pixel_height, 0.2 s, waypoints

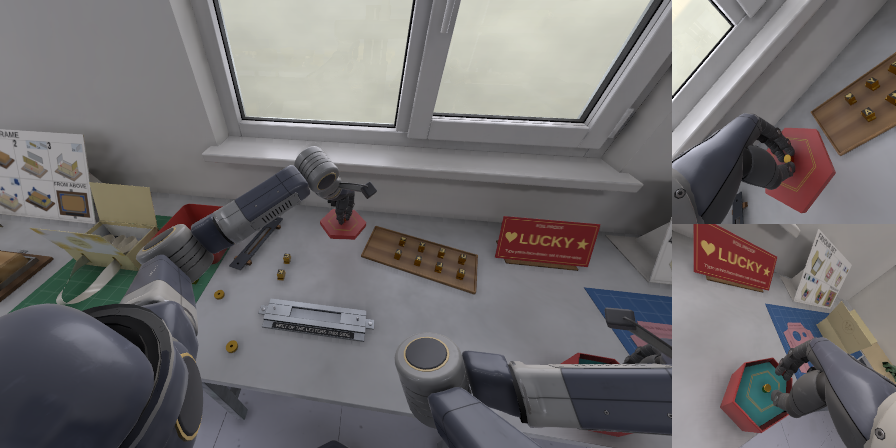R 496 479 143, 4 100 1, 82 -4 56, 21, tips 15 29 124, 24 64 126, 7 65 126, -10 40 66, -22 39 59. L 20 459 535, 0 100 0, -39 0 -92, 6, tips 15 -35 124, 24 -56 126, 6 -55 126, -10 -42 57, -22 -41 53. Base. Camera 605, 0 67 74, 100 0 0

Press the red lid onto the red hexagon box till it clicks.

R630378126500500500501t500500500i500500500m500500500r500500500l500500500 L354214177500508500494t500493498i499504498m501504498r500501500l501500501 B500500500
